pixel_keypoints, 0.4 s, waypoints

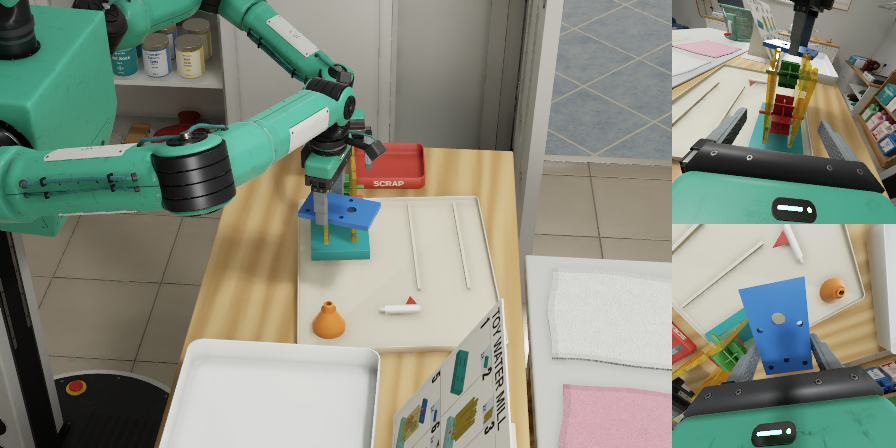R -11 -34 1956, 1 79 61, -33 58 -74, 73. L 3 -117 2161, 3 79 -61, -100 2 -1, 106. Base. Camera 2187, -1 -79 -61

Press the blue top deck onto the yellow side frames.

R480300495498375489462402503 L499340500 B500500500
